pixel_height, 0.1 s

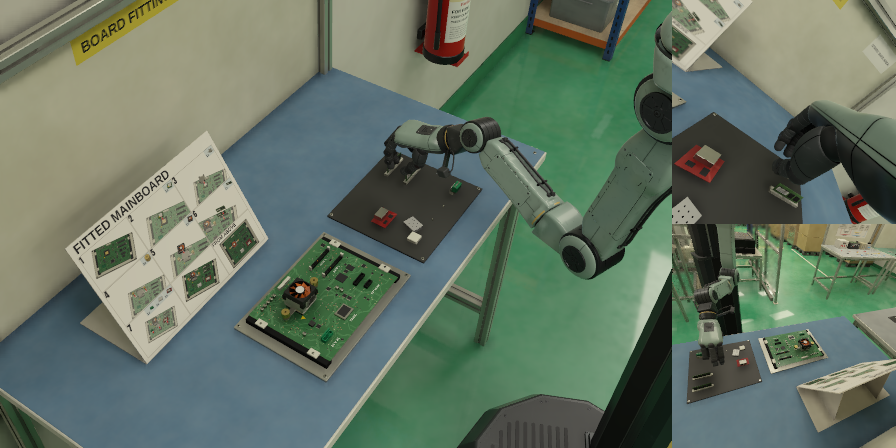R 162 1289 1444, -21 95 23, -78 -31 55, 13, tips 19 40 149, 30 72 150, 8 72 150, -13 49 80. Camera 1387, 0 72 70, 100 -1 0

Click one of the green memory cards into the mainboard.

R407158085489501489501t500499500i500500500m500500500r500500500
